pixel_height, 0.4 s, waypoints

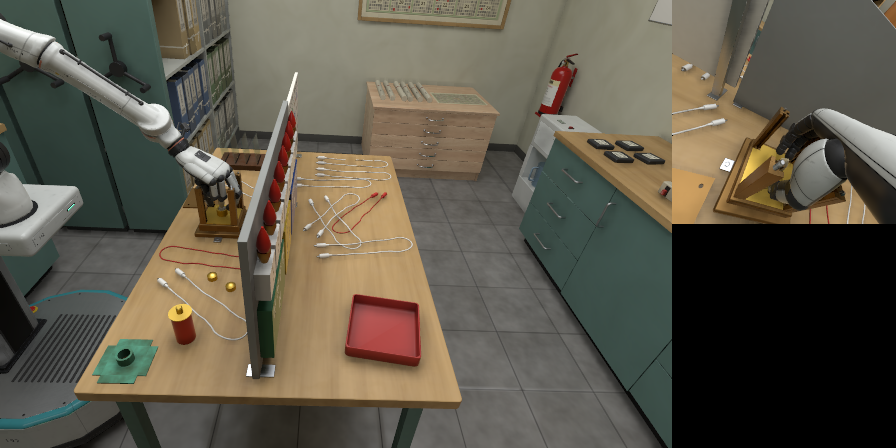R -328 664 1045, 6 100 1, 98 -6 -18, 46, tips 21 32 177, 33 99 178, 9 100 178, -14 57 94, -30 55 85. Base. Camera 753, 3 57 82, 100 -6 0

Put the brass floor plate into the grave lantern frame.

R215173189500500500499t500501500i500501500m500499500r500500500l500500499 B500500500
